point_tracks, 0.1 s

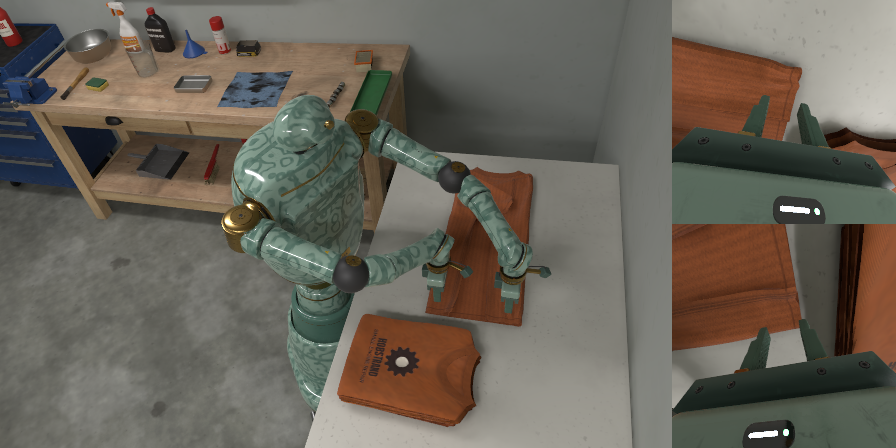R 306 200 1720, 14 69 71, -27 72 -64, 41. L 497 224 1658, 14 68 72, -28 72 -63, 40. Base. Camera 1486, -14 -69 -71
0: (437.3, 264.7, 1.634)
1: (439.4, 282.3, 1.739)
2: (436.1, 298.6, 1.700)
10: (511.4, 275.3, 1.573)
11: (507.3, 309.8, 1.639)
12: (509.3, 292.9, 1.678)
base: (0.000, 0.000, 0.000)

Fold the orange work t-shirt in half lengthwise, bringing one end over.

0: (437.5, 266.2, 1.639)
1: (439.7, 283.2, 1.745)
2: (436.3, 300.4, 1.704)
10: (511.3, 276.5, 1.577)
11: (507.1, 311.2, 1.643)
12: (509.2, 293.4, 1.683)
